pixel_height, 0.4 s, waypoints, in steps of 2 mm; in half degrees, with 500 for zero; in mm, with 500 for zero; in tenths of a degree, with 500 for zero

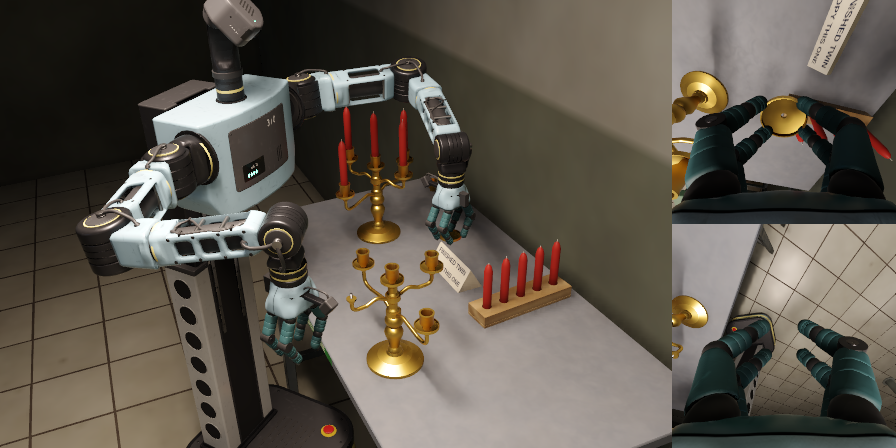R -115 737 896, 0 100 0, -63 0 -78, 28, tips 19 -22 131, 19 22 131, -19 22 131, -19 -23 131. L 213 851 1413, 0 100 0, 79 0 61, 29, tips 19 20 130, 19 -25 131, -19 -21 130, -19 24 131. Base. Camera 1828, -3 50 87, 100 7 0

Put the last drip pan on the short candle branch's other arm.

R294347544500500500501t500500500i500501500m500500500r500500500 L448233489500500500486t500493498i501520493m501512496r501480493
